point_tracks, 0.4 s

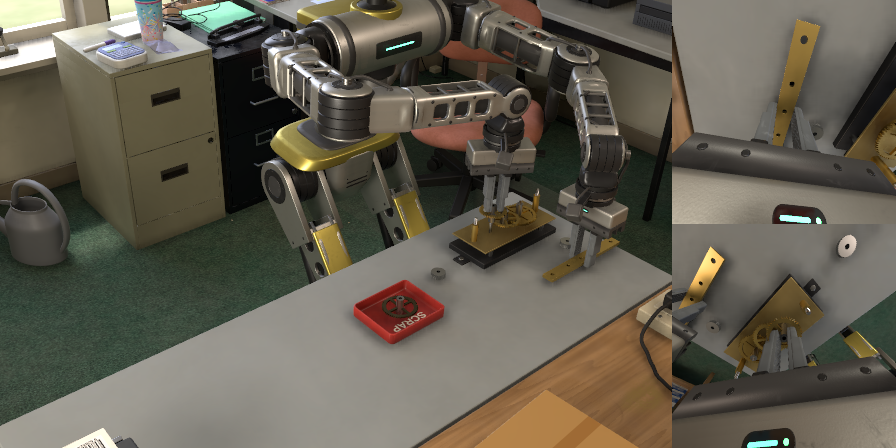R 285 -37 1466, 0 84 54, -100 5 -8, 11. L 445 57 1466, 0 84 54, -62 -42 66, 22. Base. Camera 1634, 0 -84 -54
0: (500.7, 143.2, 1.401)
1: (501.5, 202.2, 1.467)
2: (484.7, 203.1, 1.465)
10: (593.0, 197.6, 1.401)
11: (572.2, 249.6, 1.480)
12: (591.1, 260.0, 1.452)
base: (0.000, 0.000, 0.000)

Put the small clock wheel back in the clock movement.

0: (500.0, 148.1, 1.406)
1: (497.9, 206.9, 1.472)
2: (487.1, 207.4, 1.470)
10: (592.9, 197.1, 1.401)
11: (576.9, 251.8, 1.472)
12: (586.1, 256.8, 1.459)
